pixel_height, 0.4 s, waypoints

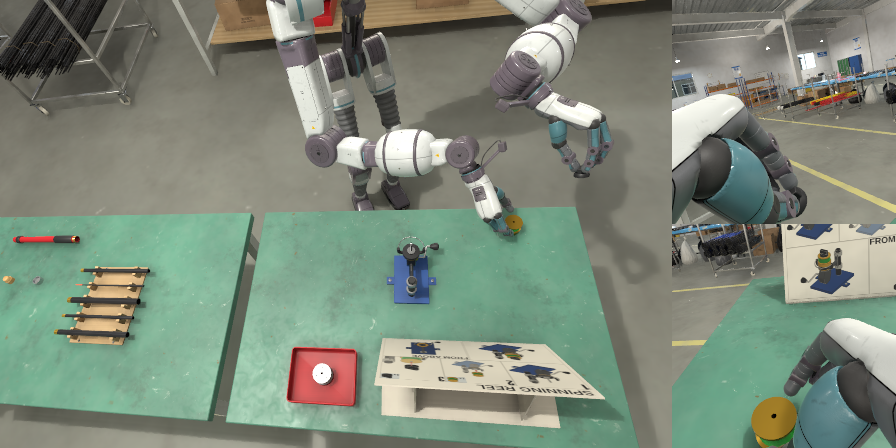R 349 1053 571, 62 78 -13, -21 0 -98, 39, tips 22 17 153, 21 99 154, 8 54 93. L 440 771 549, 23 79 -56, -78 50 38, 4, tips 22 -46 153, 30 -69 155, 6 -73 154. Base. Camera 1098, -14 86 49, 99 16 0

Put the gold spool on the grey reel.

R511221033500500500500t500500500i500500500m500500500 L580162327500500500496t504483494i499514495m500504499 B500500500
